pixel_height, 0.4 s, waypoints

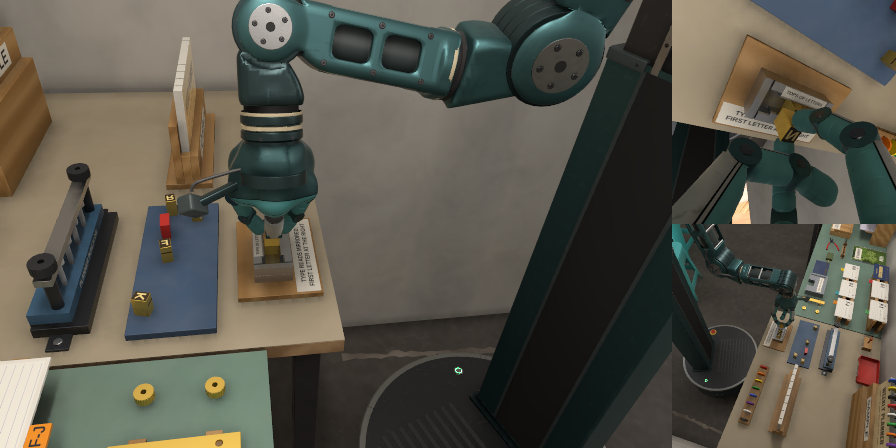R -54 409 496, -5 95 31, -14 -31 94, 25, tips 0 29 106, 15 8 154, -15 8 154. Base. Camera 487, 4 62 78, 100 -6 0

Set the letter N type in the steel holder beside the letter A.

R271237064499498499485t500500499i487492493m513492493 B500500500
